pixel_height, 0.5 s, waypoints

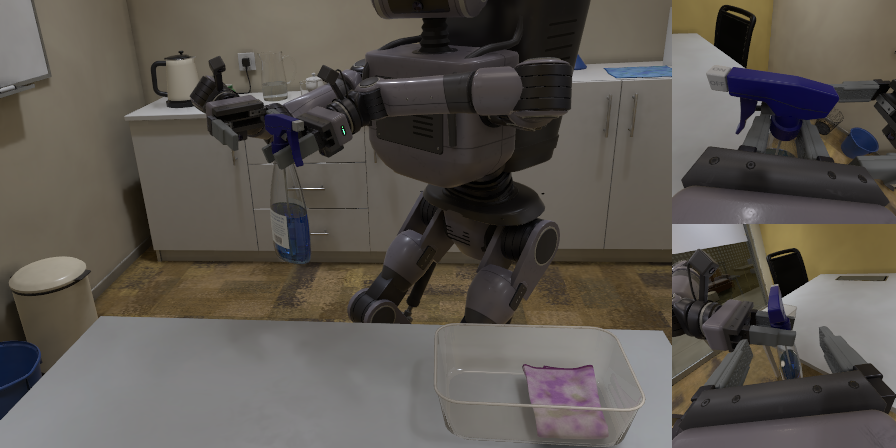R -149 257 1052, 55 21 -81, -83 0 -56, 94. L -117 281 994, -82 31 -48, -51 0 86, 37. Camera 532, -3 38 92, 100 7 0

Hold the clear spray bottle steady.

R273184189508501506494 L276154252500500500489
